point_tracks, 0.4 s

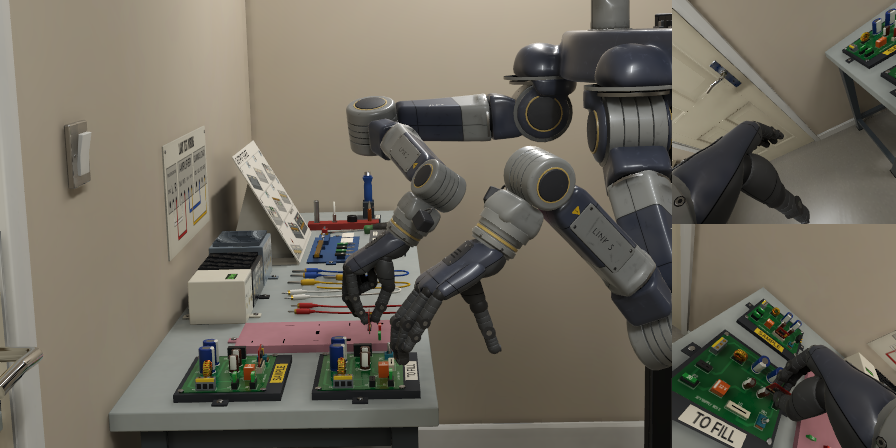R 53 147 1808, 2 98 18, -100 1 4, 1, tips 15 37 124, 24 52 125, 6 52 125, -10 42 56, -22 42 51. L 137 152 1379, 4 99 17, 99 -6 12, 96, tips 15 12 123, 21 -106 124, 4 -106 125, -13 -107 122, -28 -104 102. Base. Camera 1339, -3 -99 -17
0: (366.7, 241.0, 1.786)
1: (374.0, 313.8, 1.808)
2: (361.2, 313.9, 1.809)
3: (0.015, 0.037, 0.124)
4: (0.024, 0.052, 0.125)
5: (0.006, 0.052, 0.125)
6: (-0.010, 0.042, 0.056)
7: (-0.022, 0.042, 0.051)
10: (444.2, 251.1, 1.359)
11: (492.1, 343.4, 1.386)
12: (399.8, 350.0, 1.373)
13: (0.015, 0.012, 0.123)
14: (0.021, -0.106, 0.124)
15: (0.004, -0.106, 0.125)
16: (-0.013, -0.107, 0.122)
17: (-0.028, -0.104, 0.102)
base: (0.000, 0.000, 0.000)

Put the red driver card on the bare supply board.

0: (388.6, 259.5, 1.759)
1: (394.9, 333.2, 1.781)
2: (382.4, 333.2, 1.782)
3: (0.016, 0.045, 0.121)
4: (0.023, 0.047, 0.123)
5: (0.005, 0.047, 0.122)
6: (-0.011, 0.042, 0.057)
7: (-0.021, 0.041, 0.051)
10: (444.3, 251.3, 1.359)
11: (492.1, 343.7, 1.386)
12: (399.8, 350.1, 1.373)
